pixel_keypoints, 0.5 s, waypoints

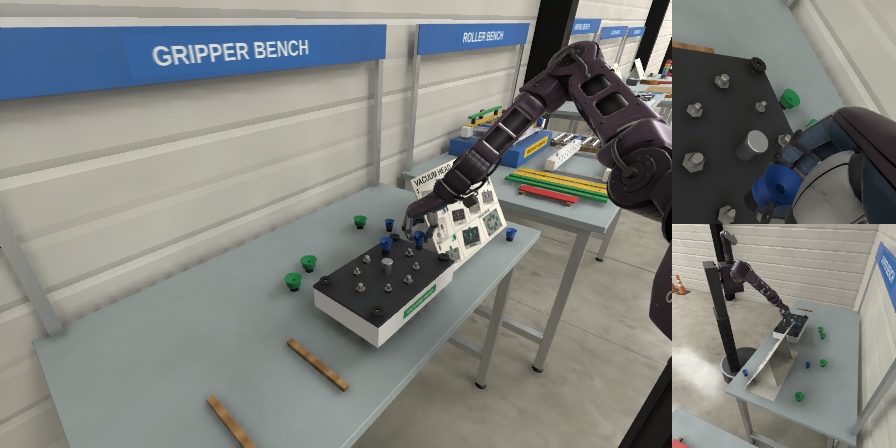R 199 34 855, 3 88 47, -99 -4 14, 15, tips 13 24 104, 21 52 105, 5 51 105, -9 36 47, -18 35 43. Base. Camera 635, -3 -88 -47

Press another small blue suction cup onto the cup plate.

R584467517585534517576533515t502515495i498492497m500494498r500500500l500500500 B500500500
